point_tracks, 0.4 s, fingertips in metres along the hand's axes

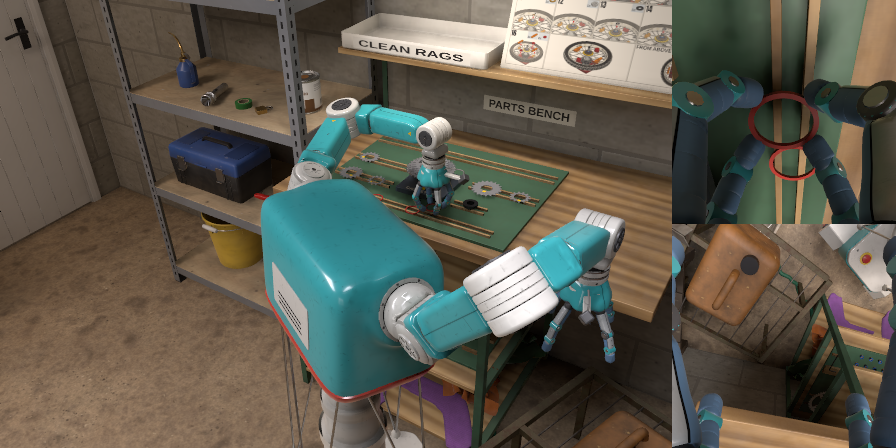R 438 193 1145, 7 83 55, -44 -47 77, 126, tips 0 -73 123, 72 0 123, 0 72 123, -72 0 123. L 262 -49 1710, 8 83 55, 15 54 -83, 38, tips 0 25 123, 25 0 123, 0 -26 123, -26 0 123. Base. Camera 1824, -7 -83 -55
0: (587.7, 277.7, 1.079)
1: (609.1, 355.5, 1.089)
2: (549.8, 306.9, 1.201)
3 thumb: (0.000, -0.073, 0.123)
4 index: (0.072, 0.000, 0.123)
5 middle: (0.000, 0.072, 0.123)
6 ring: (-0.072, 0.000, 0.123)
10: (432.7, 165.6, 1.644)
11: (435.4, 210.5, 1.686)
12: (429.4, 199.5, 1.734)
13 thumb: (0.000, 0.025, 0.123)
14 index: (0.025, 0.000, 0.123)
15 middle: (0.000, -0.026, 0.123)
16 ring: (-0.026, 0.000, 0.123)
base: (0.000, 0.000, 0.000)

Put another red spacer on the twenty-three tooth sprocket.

0: (587.4, 277.6, 1.079)
1: (609.0, 355.4, 1.089)
2: (549.6, 306.8, 1.201)
10: (432.6, 131.6, 1.668)
11: (434.0, 175.4, 1.716)
12: (429.7, 168.1, 1.752)
13 thumb: (0.000, 0.023, 0.123)
14 index: (0.022, 0.000, 0.123)
15 middle: (0.000, -0.023, 0.123)
16 ring: (-0.025, 0.000, 0.122)
